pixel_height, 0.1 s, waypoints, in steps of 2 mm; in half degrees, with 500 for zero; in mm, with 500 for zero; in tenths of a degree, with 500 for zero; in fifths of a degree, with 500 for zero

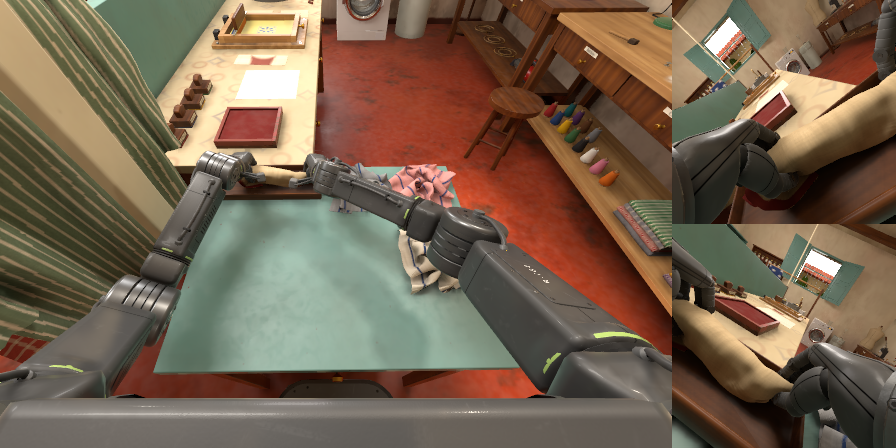R -79 538 549, -29 91 28, -7 -31 95, 1, tips 13 33 104, 20 47 105, 5 48 105, -8 35 51, -18 34 46. L -238 538 551, 1 97 24, 7 24 -97, 7, tips 13 -27 104, 20 -49 105, 5 -44 105, -8 -37 47, -18 -36 43. Base. Head 0 54. Camera 1368, 0 82 58, 100 0 0

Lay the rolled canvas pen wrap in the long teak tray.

R307179413499500500499t500503499i499497499m500497499r500500500l500500499 L251179413497499499493t500493499i499501499m500502499r499501500l501501501 B499501500 E501500
